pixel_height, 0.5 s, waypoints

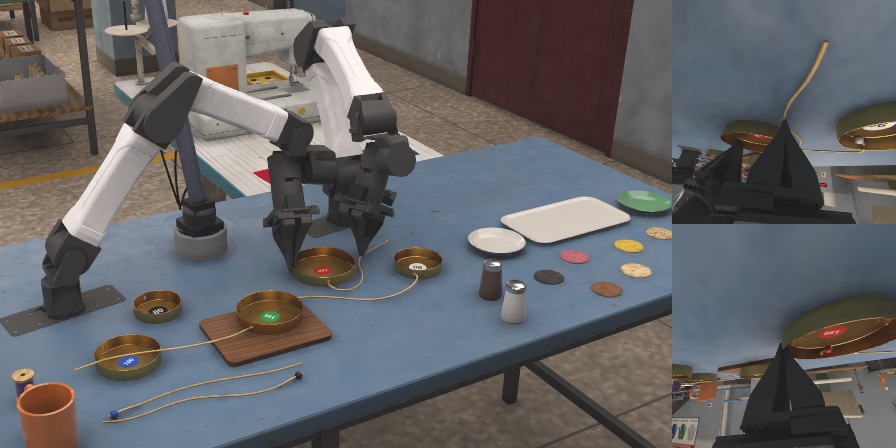R -72 764 1439, 15 79 -59, 96 4 29, 2. L 60 766 1508, -27 87 -42, 85 0 -53, 0. Camera 782, 1 43 90, 100 -1 0

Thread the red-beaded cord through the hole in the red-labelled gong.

R290265018501497498498 L362249017500501499500
